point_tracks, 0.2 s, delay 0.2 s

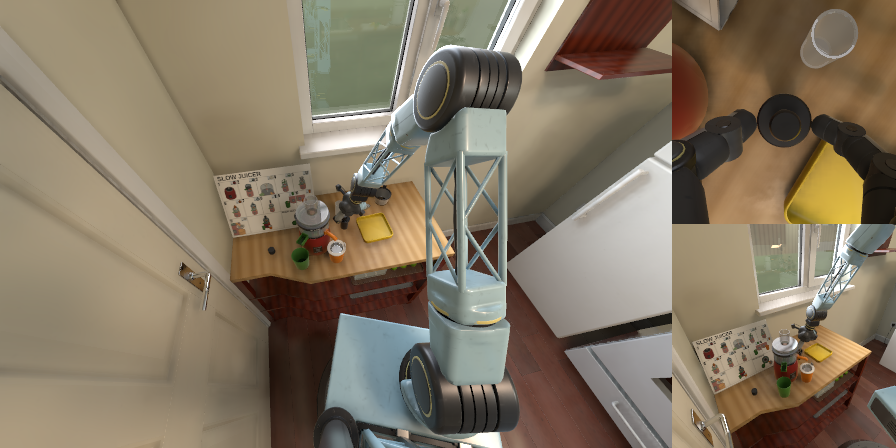R 43 -38 1055, -21 36 91, 74 -55 39, 49, tips 0 -37 176, 30 124 158, 0 35 178, -30 124 158. Camera 920, 0 -59 -80
0: (351.0, 203.7, 0.946)
1: (338.7, 218.8, 1.042)
2: (349.3, 211.0, 1.068)
3: (0.000, -0.037, 0.176)
4: (0.030, 0.124, 0.158)
5: (0.000, 0.035, 0.178)
6: (-0.030, 0.124, 0.158)

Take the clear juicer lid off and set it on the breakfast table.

0: (352.6, 200.1, 0.907)
1: (337.8, 217.4, 0.999)
2: (352.3, 206.9, 1.034)
3: (0.000, -0.049, 0.176)
4: (0.030, 0.125, 0.157)
5: (0.000, 0.047, 0.178)
6: (-0.030, 0.125, 0.156)
